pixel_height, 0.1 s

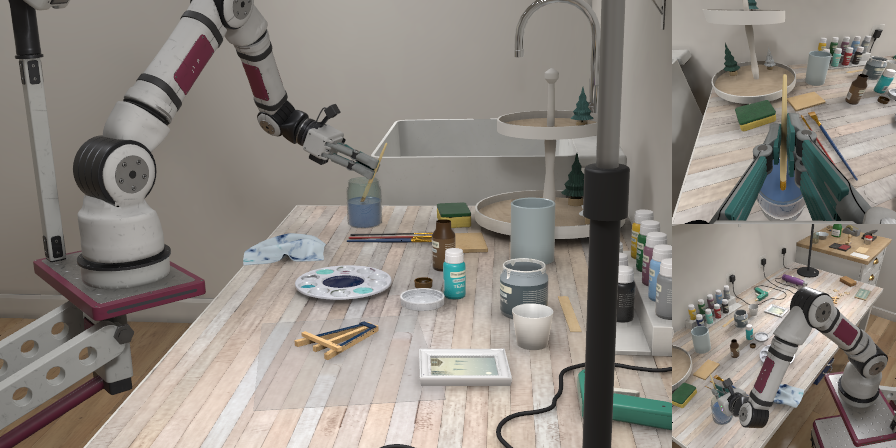R 55 401 1893, 81 41 -41, -45 -1 -89, 6. Camera 532, -1 27 96, 100 4 0

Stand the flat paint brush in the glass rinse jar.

R369165131500500500494
